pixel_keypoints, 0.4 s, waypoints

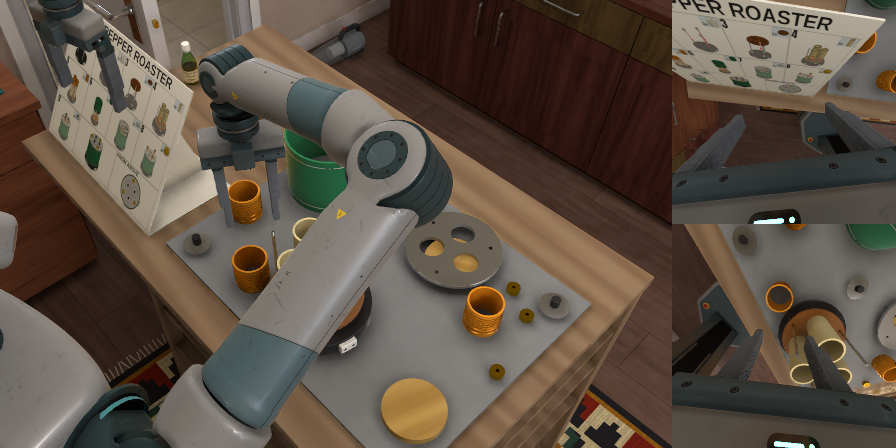R -140 -16 1128, 5 76 65, 98 -17 12, 66. L -446 -243 1233, 1 66 75, 84 40 -36, 128. Base. Camera 1056, -1 -66 -75

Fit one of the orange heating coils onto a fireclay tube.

R398450602390545582432520593 L238216500 B500500500
